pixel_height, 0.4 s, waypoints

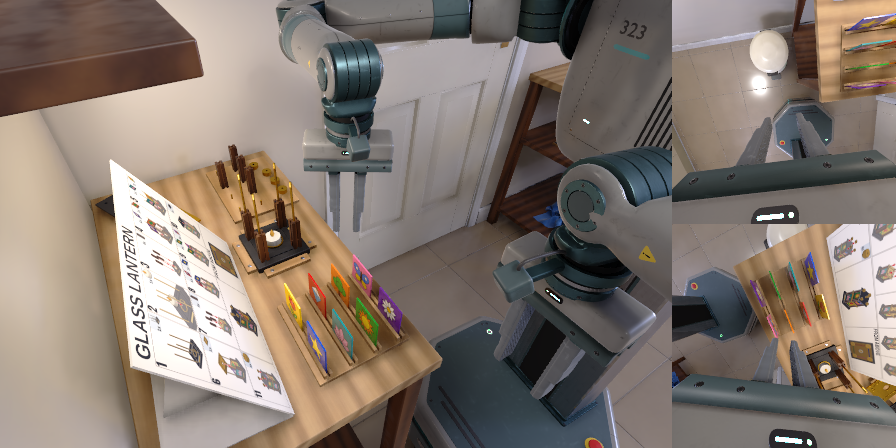R 15 451 517, 0 100 0, -100 0 2, 22. L 224 451 250, 0 100 0, -50 0 86, 46. Base. Camera 630, 0 66 75, 100 1 0

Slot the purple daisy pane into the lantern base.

R390276137500442500500 L523367178 B500500500
